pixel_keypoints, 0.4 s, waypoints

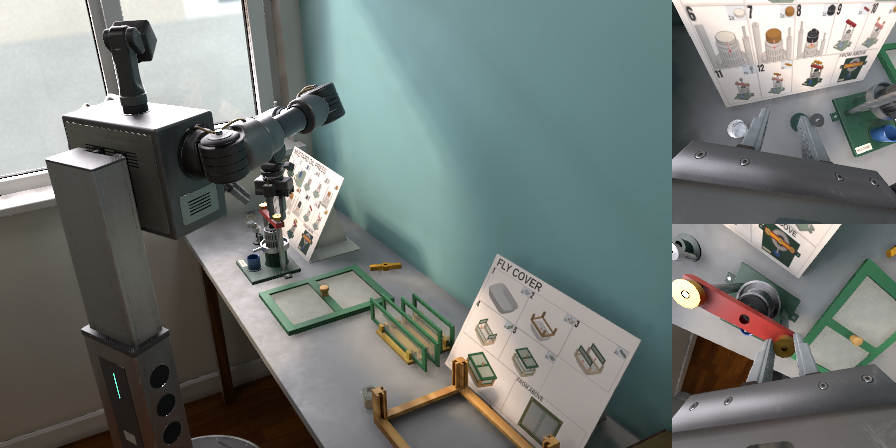R -180 -27 2046, 8 91 41, 94 7 -34, 27. L -318 -92 2344, 72 63 28, -1 41 -91, 40. Base. Camera 1002, -7 -91 -41

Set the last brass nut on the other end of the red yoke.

R437432500436485502445488499 L384427500409465500411455500 B500500501
